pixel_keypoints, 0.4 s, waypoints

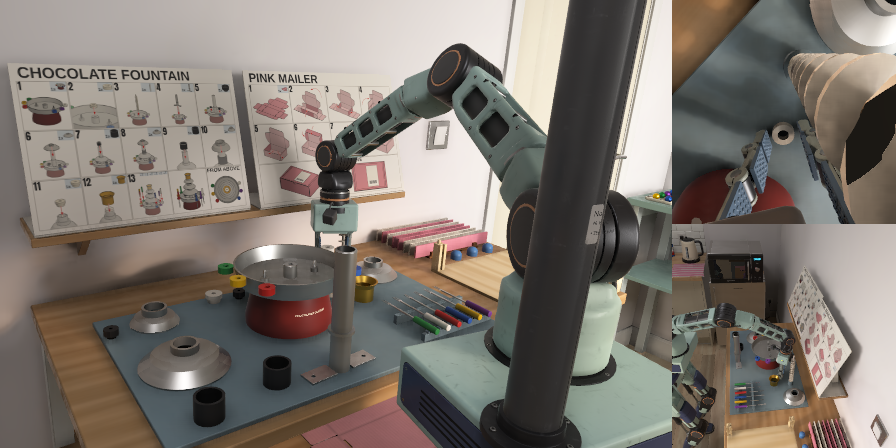R -10 130 1218, -4 98 22, 99 0 16, 36. Base. Camera 1358, 5 -95 -29

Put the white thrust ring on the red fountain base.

R497509500482588500507588500
